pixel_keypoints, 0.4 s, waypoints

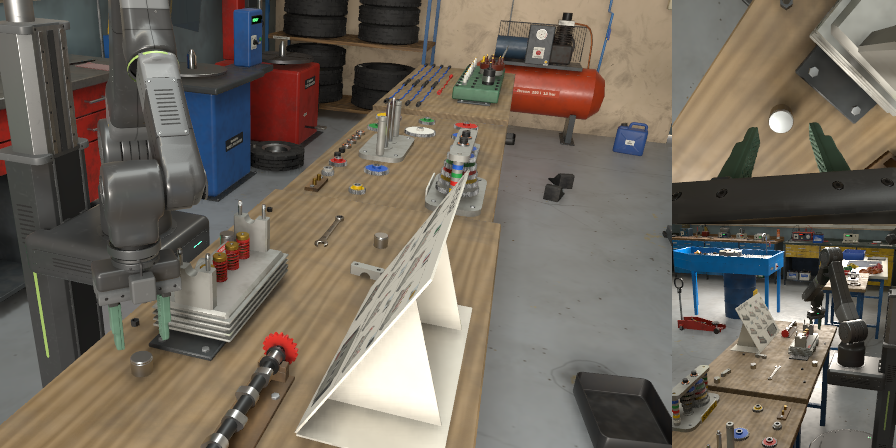R -282 161 896, -5 92 40, 88 -15 46, 52. Base. Camera 1400, 5 -92 -40

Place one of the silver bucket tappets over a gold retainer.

R300594519281709519330691518 B500500500
